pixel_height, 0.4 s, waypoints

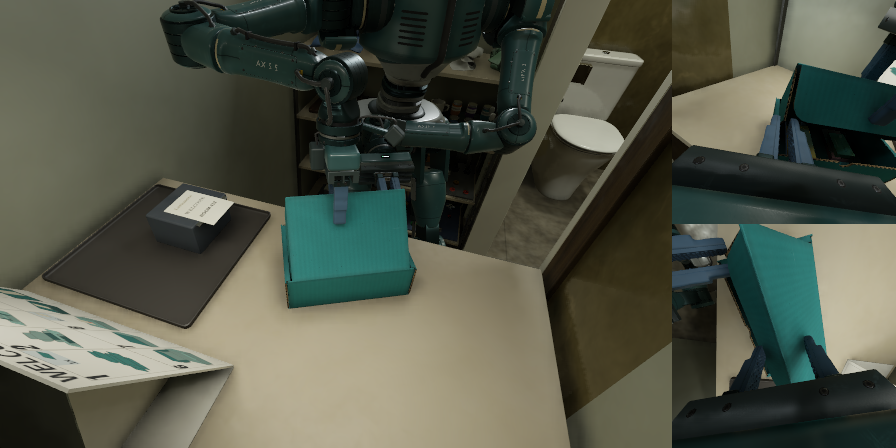R 16 373 459, 1 99 -13, 13 -13 -98, 55. L 127 415 520, 11 26 -96, -99 1 -11, 12. Base. Camera 529, 3 67 74, 100 -4 0

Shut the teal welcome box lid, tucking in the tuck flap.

R336206156500500500499 L403197125536519517488 B500500500
